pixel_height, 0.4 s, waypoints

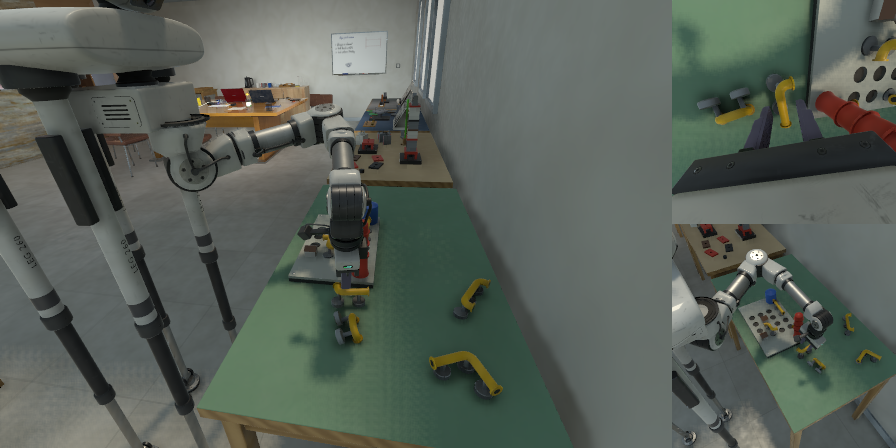R 6 445 567, -2 96 26, -5 -27 96, 34. Base. Camera 538, -2 47 88, 100 3 0

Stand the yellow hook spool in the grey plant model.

R347291037501506499500
